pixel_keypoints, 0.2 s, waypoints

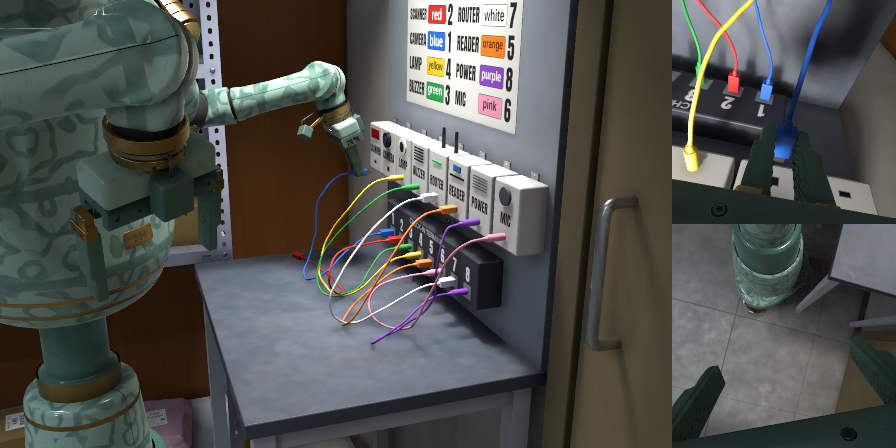R -173 34 668, -10 79 60, 71 -36 60, 110. L 48 -121 1542, 36 85 39, -31 -29 91, 16. Base. Camera 1394, -2 -95 -30

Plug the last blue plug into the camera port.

R313392500258593500375514500 L511343503529414498531417507 B500500500
